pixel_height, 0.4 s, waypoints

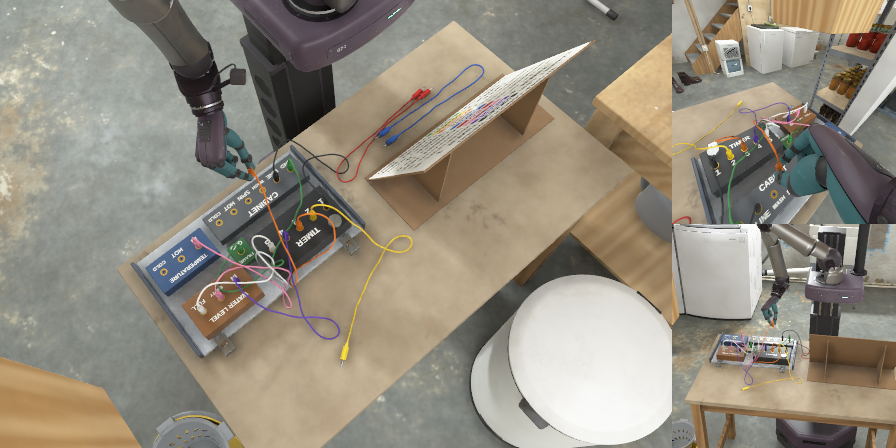R -222 1013 536, 48 87 -13, -31 3 -95, 0, tips 13 37 125, 16 58 127, 6 45 63, -10 43 56, -22 42 51. Base. Camera 1149, -5 92 38, 100 5 0

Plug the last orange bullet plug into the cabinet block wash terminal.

R255175084489503492500t505511497i502489497m500499501r500500500l501499501 B500500500
